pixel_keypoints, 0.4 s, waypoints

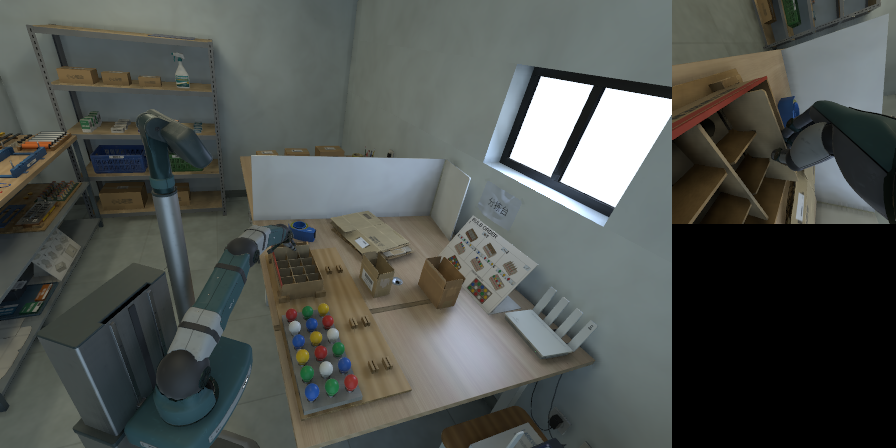R -202 114 1539, 38 64 66, -35 -56 75, 0, tips 15 40 124, 24 53 125, 6 53 125. Base. Camera 1761, 10 -86 -51

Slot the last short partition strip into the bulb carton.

R445512503458538503457534503t502510497i499495498m500495497 B500500500
